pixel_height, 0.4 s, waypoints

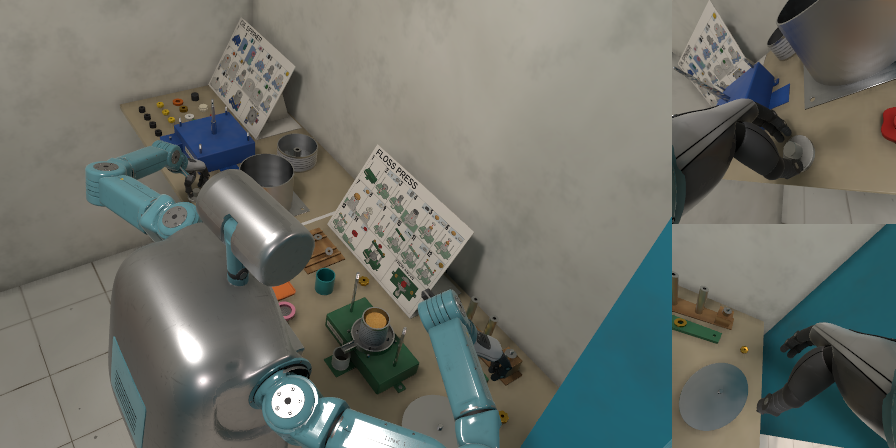R 366 986 659, 0 100 -2, 100 0 5, 80, tips 15 -1 124, 24 94 125, 7 94 125. L -325 1231 1442, -1 100 0, -45 0 -89, 40, tips 15 -19 124, 24 -75 125, 6 -75 125. Base. Camera 1264, 7 68 73, 100 -10 0

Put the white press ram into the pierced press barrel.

R470371277t500500500i500500500m500500500 L196190026500500500498t500498500i500502500m500502500 B500501500
